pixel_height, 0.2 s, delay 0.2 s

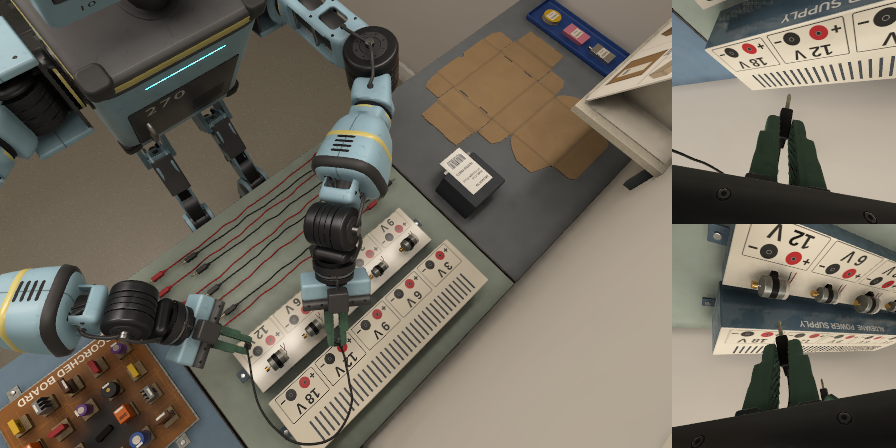R -117 762 72, 70 70 -16, 22 0 98, 10. L 52 713 81, 8 69 -72, 99 1 12, 10. Base. Camera 923, 7 92 38, 100 -7 0

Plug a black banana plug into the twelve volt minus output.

R249345089499510496490 L330349149496491499490 B500500500
